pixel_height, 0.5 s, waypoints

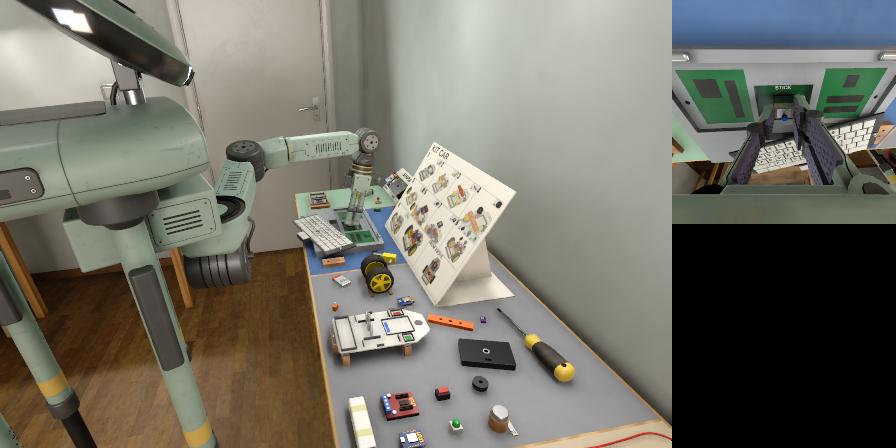R 24 512 1084, -23 97 -12, 17 -8 -98, 23. Base. Camera 555, -2 44 90, 100 5 0

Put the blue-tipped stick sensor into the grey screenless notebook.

R351219035500500500491 B500500500
